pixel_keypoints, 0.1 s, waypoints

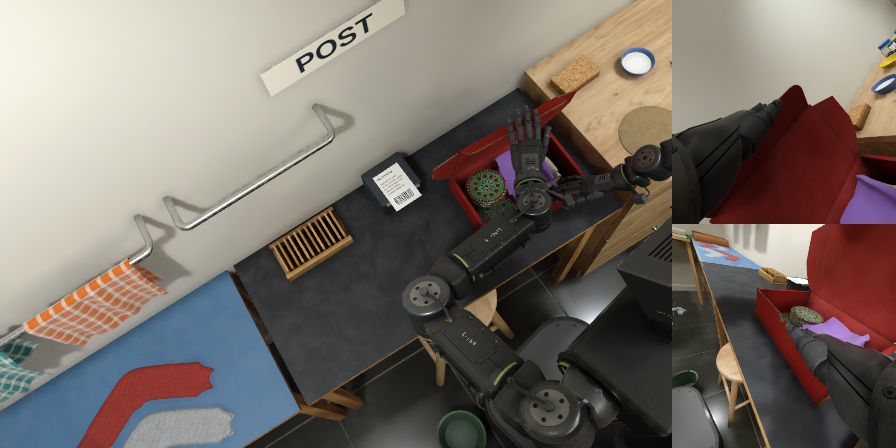R 607 -31 1470, 0 70 71, -92 -29 28, 25, tips 47 87 62, 22 122 80, 4 128 85, -15 121 82, -35 109 62. L 427 -169 1343, 12 -29 95, 5 96 29, 25, tips 46 -87 62, 22 -120 80, 4 -129 85, -15 -122 81, -33 -104 70. Base. Camera 1502, -19 -34 -92

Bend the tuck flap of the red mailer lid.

R761424502753484502737477501t500500500i500498502m499501500r500500500l501496504 L697404511687403509688379512t501500500i499508509m500500500r500501501l500505504 B500500500
